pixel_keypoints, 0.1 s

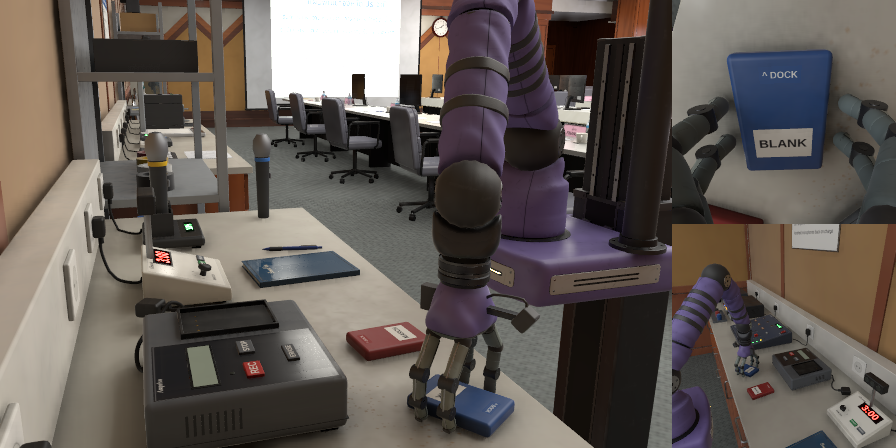R 147 210 743, 0 97 24, -63 18 -76, 90, tips 18 -53 146, 18 53 146, -18 53 146, -18 -53 146. Camera 399, 0 -97 -24

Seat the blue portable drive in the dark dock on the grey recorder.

R629618498639735488606779509t500512500i500488500m500488500r500512500
